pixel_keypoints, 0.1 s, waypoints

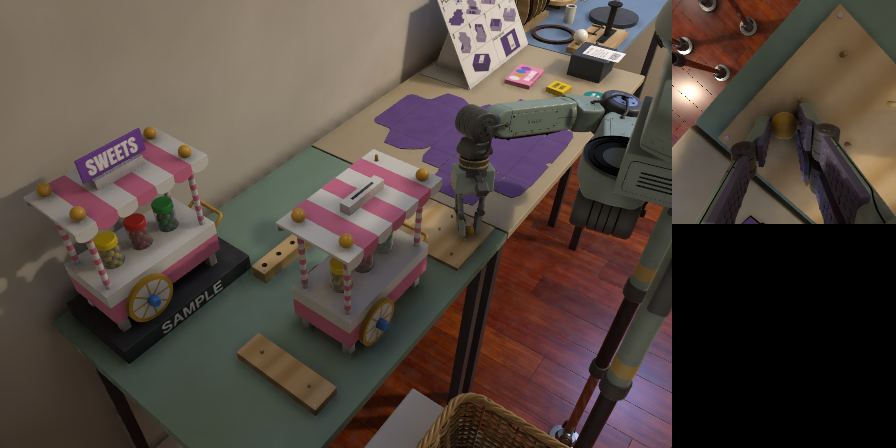R 308 2 1352, 5 87 49, -100 7 -3, 23. Base. Camera 936, -3 -75 -66

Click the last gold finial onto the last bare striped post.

R635424494636494494627495495 B500500500
